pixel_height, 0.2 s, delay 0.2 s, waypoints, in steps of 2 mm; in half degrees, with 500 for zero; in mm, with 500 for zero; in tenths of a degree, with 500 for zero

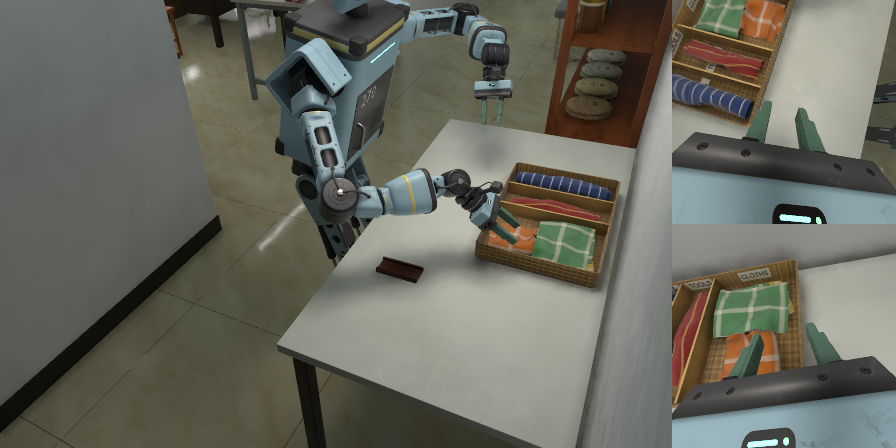R 409 918 1149, 75 61 -26, -34 2 -94, 60. L 440 813 1588, -11 81 -58, -92 15 37, 34. Base. Camera 1825, -4 60 80, 100 7 0

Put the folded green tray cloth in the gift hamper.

R499218476509503507500 L490120506 B500500500
